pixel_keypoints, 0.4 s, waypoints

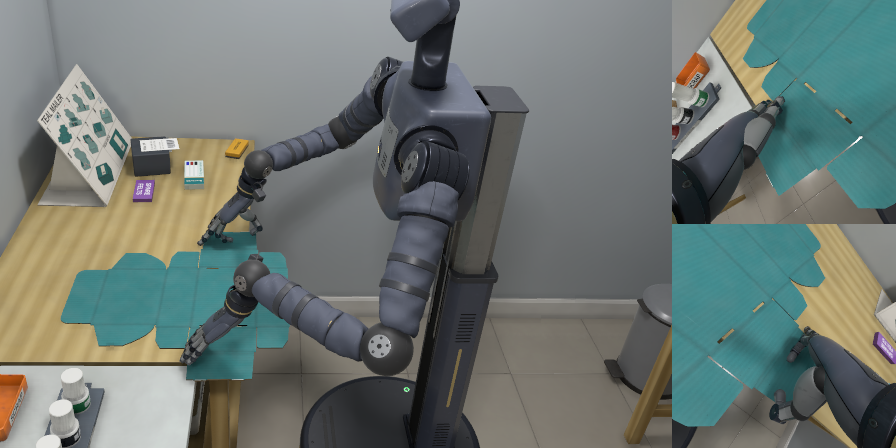R -250 41 1856, 22 78 58, -95 30 -4, 86, tips 15 16 107, 16 78 108, 5 158 97, -18 145 97, -38 123 85. L -223 275 1495, 22 83 52, 97 -15 -18, 28, tips 56 -104 74, 27 -144 97, 4 -150 105, -18 -145 97, -40 -122 86. Base. Camera 1880, 7 -84 -54

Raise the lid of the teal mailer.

R371454486401501489366517485t500500500i500501500m499499501r500503496l500500500 L394605501419669499395669503t500500500i500501500m500497498r500501500l500499498 B500500500
